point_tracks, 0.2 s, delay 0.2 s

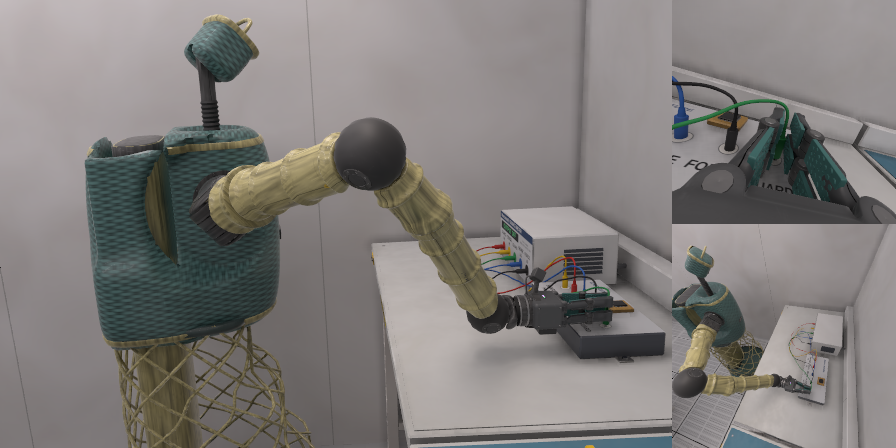R 541 169 1291, 100 -5 -2, -1 24 -97, 11. Base. Camera 1441, -5 -97 -24
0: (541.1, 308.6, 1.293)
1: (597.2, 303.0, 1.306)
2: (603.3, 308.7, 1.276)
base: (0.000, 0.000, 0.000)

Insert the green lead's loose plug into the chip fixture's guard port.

0: (540.9, 314.3, 1.296)
1: (598.0, 310.2, 1.303)
2: (601.9, 313.9, 1.284)
